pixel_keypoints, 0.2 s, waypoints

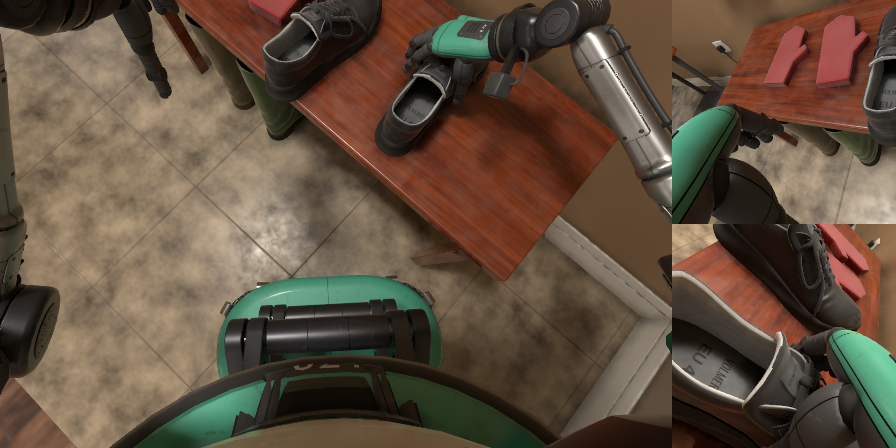R 177 -257 554, -3 16 99, -79 -61 8, 95, tips 15 -8 124, 21 102 125, 4 103 125, -12 104 122, -28 103 103. L -214 -224 384, -2 17 99, 5 99 -16, 96, tips 15 12 123, 21 -106 124, 4 -106 125, -13 -107 122, -28 -104 102. Camera 549, 2 -16 -99

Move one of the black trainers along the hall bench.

R625210501620312501573262500t500506500i500494500m500495500r500495500l500498501 L256109501
